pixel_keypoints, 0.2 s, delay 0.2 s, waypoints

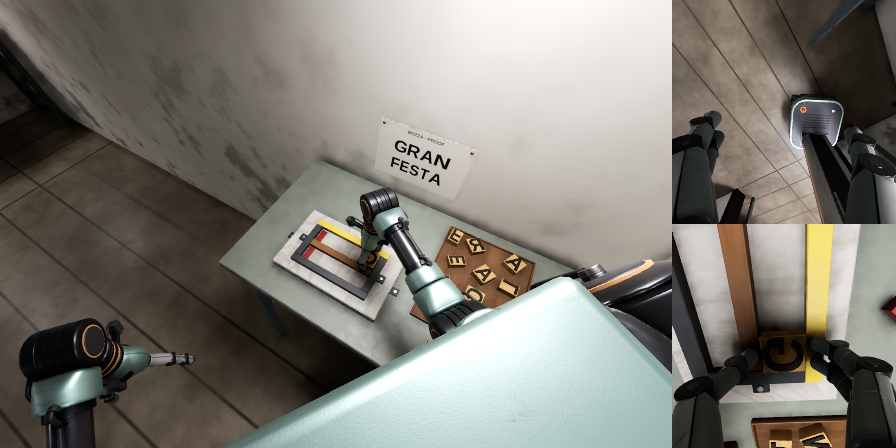R 99 93 861, 0 58 81, 52 -69 50, 57, tips 0 -38 146, 12 36 147, -12 36 147. L -382 314 605, 0 58 81, 91 -33 24, 126, tips 0 75 145, 12 -74 147, -12 -74 147. Base. Camera 1676, 0 -58 -81

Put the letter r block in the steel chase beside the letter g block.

R539504475527556475540523481t500501500i500500500m500500500 L281707500 B500500500
